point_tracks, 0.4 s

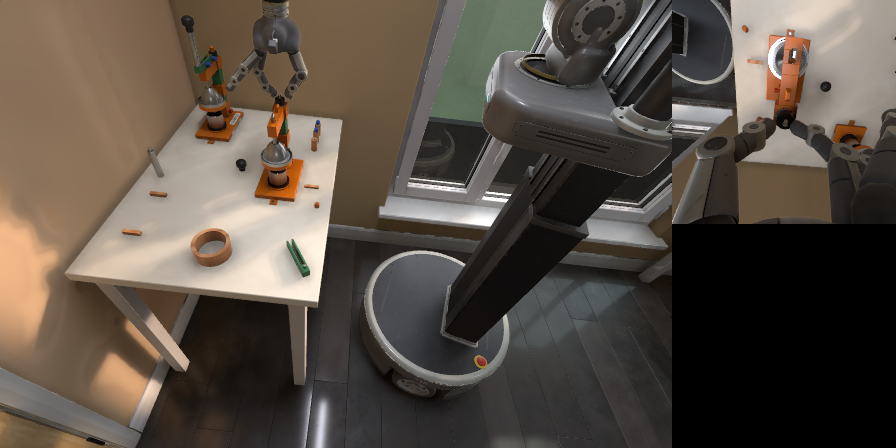R -151 -362 852, -7 67 74, -100 -7 -4, 19, tips 0 -23 175, 30 123 158, 0 19 177, -30 121 160. Base. Camera 1426, 8 -67 -74
0: (276.3, 39.9, 0.763)
1: (286.3, 89.4, 0.852)
2: (271.9, 88.2, 0.851)
3: (0.000, -0.023, 0.175)
4: (0.030, 0.123, 0.158)
5: (0.000, 0.019, 0.177)
6: (-0.030, 0.121, 0.160)
base: (0.000, 0.000, 0.000)

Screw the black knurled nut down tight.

0: (276.2, 40.1, 0.763)
1: (285.9, 87.1, 0.862)
2: (271.9, 90.8, 0.842)
3: (0.000, -0.025, 0.176)
4: (0.030, 0.125, 0.157)
5: (0.000, 0.023, 0.178)
6: (-0.030, 0.126, 0.157)
